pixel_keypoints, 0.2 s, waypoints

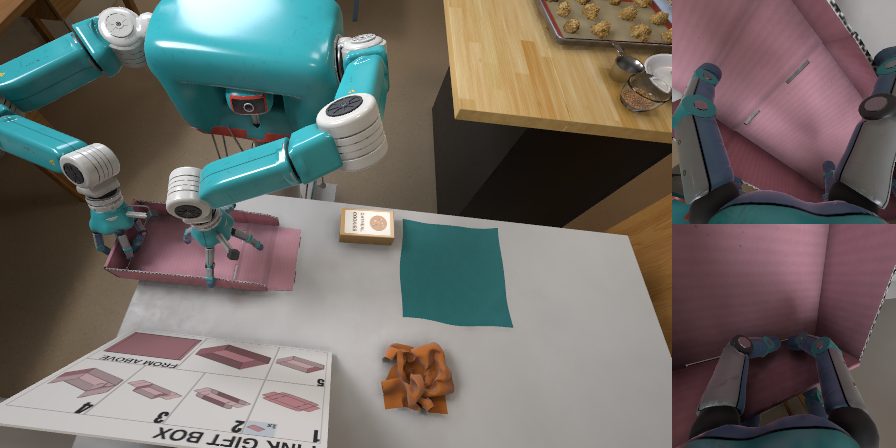R -477 61 735, -7 80 60, -74 35 -57, 16, tips 0 -14 122, 14 0 123, 0 15 122, -15 0 124. L -253 46 732, -4 45 89, -8 89 -46, 126, tips 0 96 106, 81 0 117, 0 -97 108, -82 0 117. Base. Camera 1488, 5 -46 -88

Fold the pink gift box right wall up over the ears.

R268470475299528489279540484t500494500i506500500m500506500r494500499 L372493507380576505395489506t500497502i500500500m500504502r500500500 B500500500
